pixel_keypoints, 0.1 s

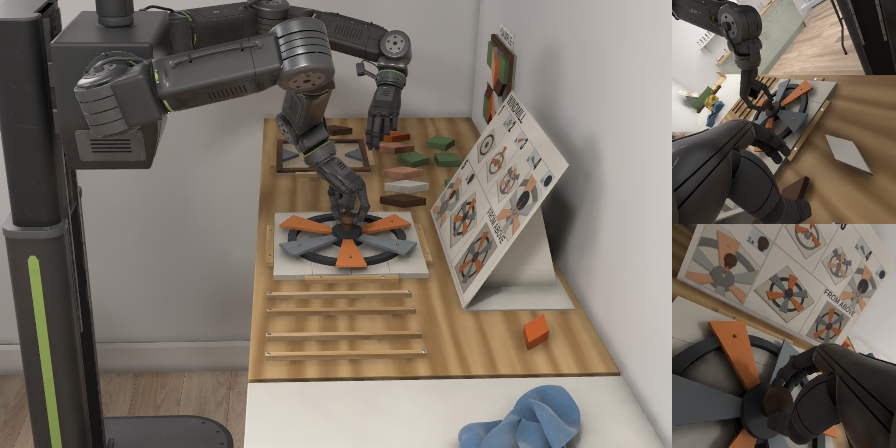R 22 -17 1813, -2 91 41, 90 19 -39, 23, tips 9 21 104, 22 55 105, 7 58 105, -8 35 48, -18 34 44. L 89 -178 2033, -1 92 39, 28 -37 89, 49, tips 13 -9 104, 20 -70 105, 6 -70 105, -9 -34 55, -18 -33 50. Base. Camera 787, 1 -91 -41

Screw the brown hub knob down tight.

R512398500504482499517488500t510535483i496485495m497480491r500500500l500500499 L542293500544367501536383499t500500500i500500500m500500500l500500500 B500500500
